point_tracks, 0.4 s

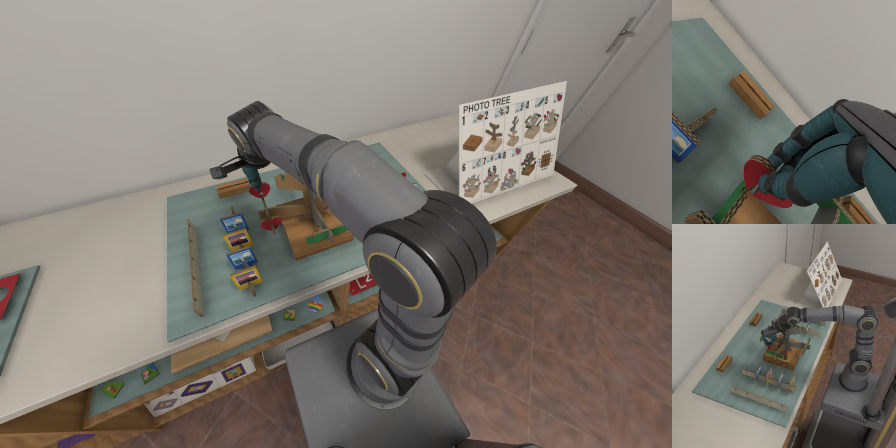R -188 -92 579, -1 65 76, -48 -67 57, 2, tips 13 31 105, 17 47 106, 4 45 106. Base. Head -23 51. Camera 577, 0 -63 -78
0: (240.7, 137.6, 0.488)
1: (256.7, 186.8, 0.573)
2: (254.0, 181.3, 0.586)
3: (0.013, 0.031, 0.105)
4: (0.017, 0.047, 0.106)
5: (0.004, 0.045, 0.106)
base: (0.000, 0.000, 0.000)
head: (-0.405, 0.888)

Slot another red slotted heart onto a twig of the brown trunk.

0: (243.2, 141.4, 0.497)
1: (257.9, 189.4, 0.582)
2: (255.1, 184.6, 0.593)
3: (0.014, 0.037, 0.103)
4: (0.018, 0.043, 0.104)
5: (0.003, 0.042, 0.105)
head: (-0.403, 0.887)
